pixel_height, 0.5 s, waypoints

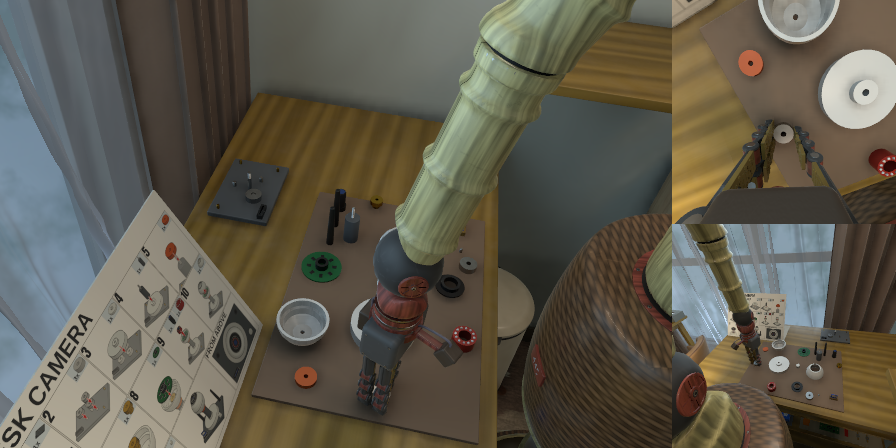R 118 797 482, 0 100 0, 57 0 82, 29. Camera 829, 4 69 72, 100 -6 0

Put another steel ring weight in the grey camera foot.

R376362074500498501489
